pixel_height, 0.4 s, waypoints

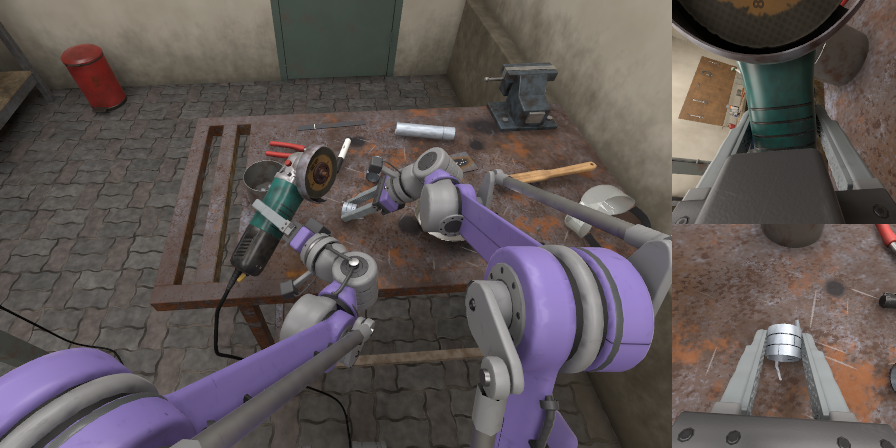R 32 644 519, -67 72 20, 29 0 96, 35. L -127 539 424, -66 21 72, 45 88 15, 60. Camera 665, 0 80 60, 100 0 0

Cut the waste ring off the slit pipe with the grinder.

R348210016500500499465 L282210124490518525490
